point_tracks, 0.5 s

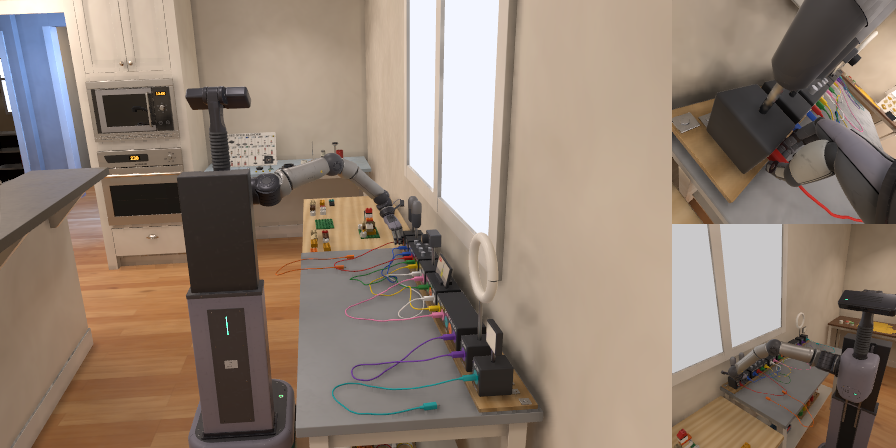R 267 70 2236, 24 92 32, 21 27 -94, 12, tips 13 28 104, 15 53 106, 4 52 105, -10 48 102. Base. Camera 1582, -4 -96 -29
0: (393.0, 213.3, 2.198)
1: (397.8, 238.6, 2.251)
2: (400.3, 240.9, 2.221)
3: (0.013, 0.028, 0.104)
4: (0.015, 0.053, 0.106)
5: (0.004, 0.052, 0.105)
6: (-0.010, 0.048, 0.102)
base: (0.000, 0.000, 0.000)

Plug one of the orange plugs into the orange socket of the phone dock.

0: (385.9, 208.1, 2.190)
1: (390.4, 233.3, 2.248)
2: (393.5, 236.2, 2.209)
3: (0.013, 0.023, 0.104)
4: (0.016, 0.057, 0.106)
5: (0.003, 0.056, 0.105)
6: (-0.010, 0.057, 0.102)
